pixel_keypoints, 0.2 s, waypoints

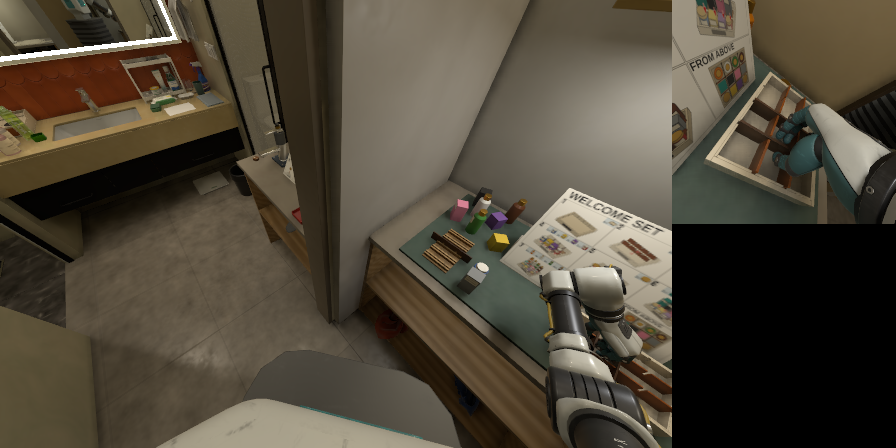R 689 322 598, 6 70 72, 62 54 -58, 21, tips 15 29 124, 24 64 126, 7 65 125, -10 41 61, -21 39 56. Base. Camera 717, 0 -66 -75

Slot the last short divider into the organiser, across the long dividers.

R795654500743667504767690496t500499500i500500500m499500500r500500502l500500502 B500500500
